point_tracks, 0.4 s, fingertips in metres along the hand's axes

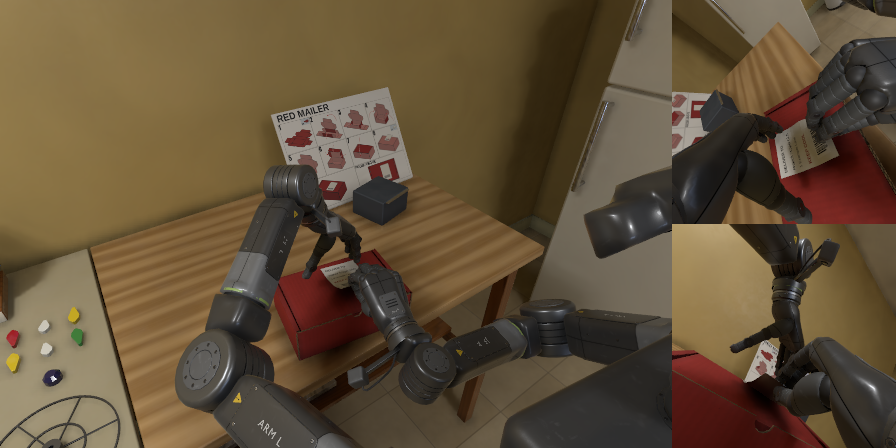R 38 115 784, -33 -7 94, -20 -97 -15, 0, tips 15 42 123, 21 53 125, 3 53 126, -12 49 121, -27 51 109. L -7 83 823, -14 83 54, -80 23 -55, 96, tips 15 13 123, 21 -107 123, 4 -108 125, -12 -108 121, -28 -105 102. Base. Camera 1496, -2 -82 -57
0: (382.5, 298.4, 0.671)
1: (355.8, 287.9, 0.785)
2: (353.8, 278.1, 0.782)
3 thumb: (0.015, 0.042, 0.123)
4 index: (0.021, 0.053, 0.125)
5 middle: (0.003, 0.053, 0.126)
6 ring: (-0.012, 0.049, 0.121)
7 little: (-0.027, 0.051, 0.109)
10: (339.8, 213.8, 0.759)
11: (307.2, 272.4, 0.791)
12: (353.6, 256.2, 0.855)
13 thumb: (0.015, 0.013, 0.123)
14 index: (0.021, -0.107, 0.123)
15 middle: (0.004, -0.108, 0.125)
16 ring: (-0.012, -0.108, 0.121)
17 little: (-0.028, -0.105, 0.102)
base: (0.000, 0.000, 0.000)

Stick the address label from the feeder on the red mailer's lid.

0: (382.3, 298.6, 0.671)
1: (355.6, 288.2, 0.785)
2: (353.6, 278.3, 0.782)
3 thumb: (0.017, 0.053, 0.119)
4 index: (0.020, 0.047, 0.122)
5 middle: (0.004, 0.049, 0.124)
10: (337.2, 223.6, 0.768)
11: (305.1, 281.1, 0.801)
12: (351.2, 264.3, 0.865)
